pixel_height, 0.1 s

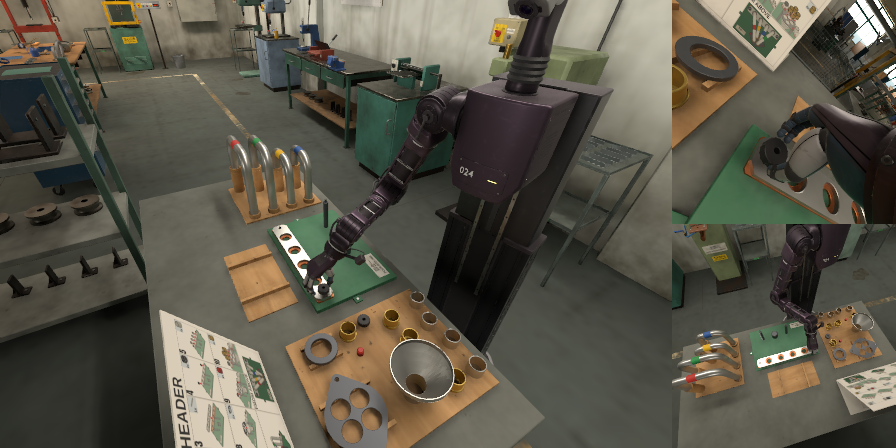R -40 696 620, 0 100 0, -90 0 -43, 37, tips 10 13 104, 20 63 105, 5 63 106, -8 33 55, -18 33 50. Base. Camera 741, 0 60 80, 100 -1 0

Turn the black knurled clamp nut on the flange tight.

R327292046500497500498t503502500i501500501m500500500r500500500l500500500 B500500500
